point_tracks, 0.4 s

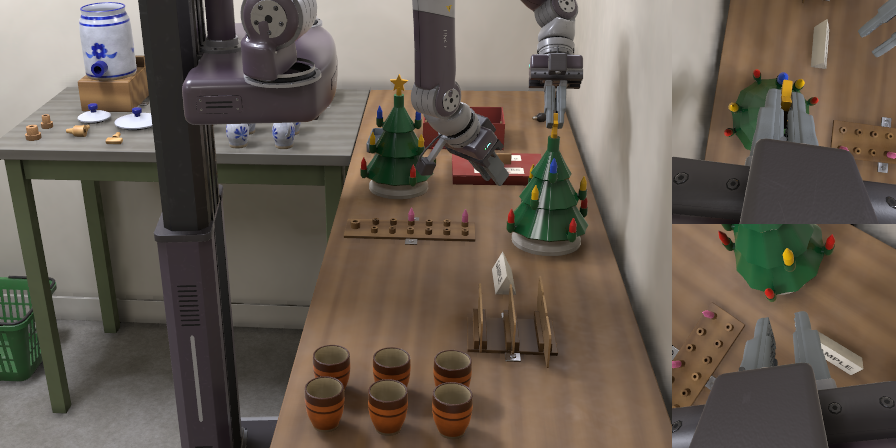R 282 -90 1636, 54 52 66, 59 33 -74, 20. L 405 -192 1701, -7 96 -26, -99 -4 14, 7. Base. Camera 805, -3 -90 -42
0: (463.3, 132.8, 1.557)
1: (485.3, 169.2, 1.651)
2: (501.3, 175.8, 1.622)
10: (554.7, 59.5, 1.732)
11: (546.5, 119.0, 1.703)
12: (561.6, 119.3, 1.699)
base: (0.000, 0.000, 0.000)

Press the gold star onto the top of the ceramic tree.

0: (463.2, 132.8, 1.557)
1: (485.3, 169.2, 1.651)
2: (501.3, 175.7, 1.622)
10: (554.9, 59.8, 1.731)
11: (543.3, 119.2, 1.703)
12: (565.1, 119.6, 1.698)
